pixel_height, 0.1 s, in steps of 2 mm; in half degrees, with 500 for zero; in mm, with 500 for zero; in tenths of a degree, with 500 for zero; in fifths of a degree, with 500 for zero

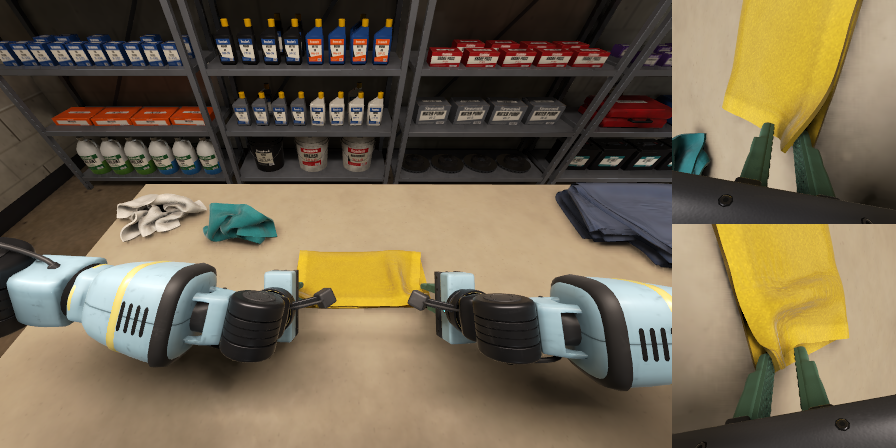R 190 490 274, -13 76 64, 0 -64 77, 21. L -80 488 276, 13 76 64, 0 64 -77, 21. Base. Head 0 46. Camera 1339, 0 72 70, 100 0 0

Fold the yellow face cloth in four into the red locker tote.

R427293426500500500507 L296292428500500500507 B500500500
